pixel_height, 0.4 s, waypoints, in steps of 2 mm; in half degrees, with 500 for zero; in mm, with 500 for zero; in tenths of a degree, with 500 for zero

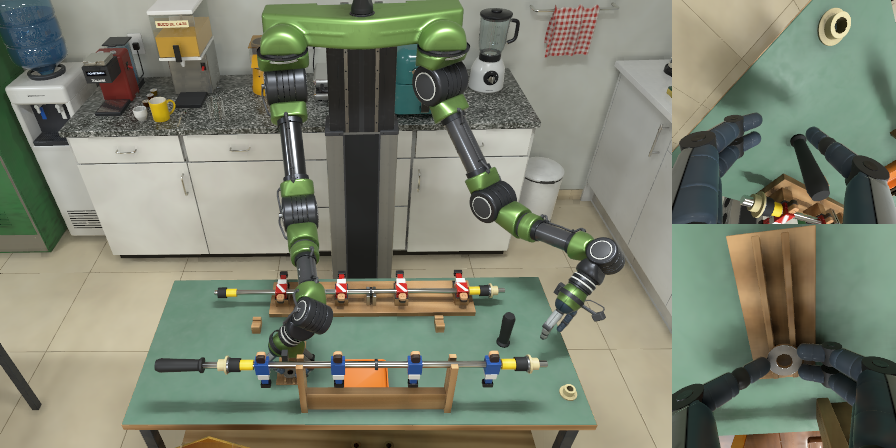R -159 1161 832, -1 100 0, 100 1 -2, 26, tips 0 -22 130, 12 21 131, -12 21 131. L 522 1082 894, -22 97 -3, -74 -19 -65, 48, tips 0 33 145, 12 -32 146, -12 -32 146. Base. Camera 2022, -2 62 78, 100 3 0

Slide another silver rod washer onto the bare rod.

R289371431500500500482t500504498i500497498m500497498 L558340467490542459501t500501500i500500500m500500500 B500500500
